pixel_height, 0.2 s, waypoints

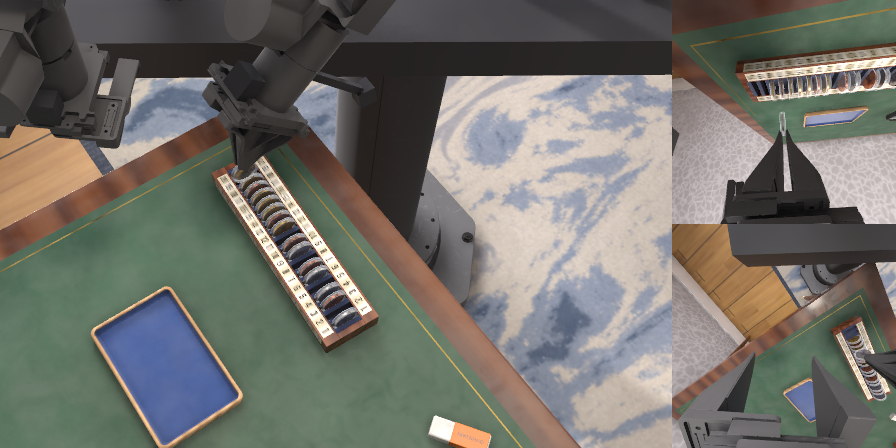R -239 704 548, -1 100 2, 100 1 -9, 75. L -77 766 517, -58 72 -37, 53 -1 -85, 5. Camera 858, 3 87 50, 100 -3 0

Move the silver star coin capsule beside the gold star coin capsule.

R089099154500500500500 L239149092500500500495
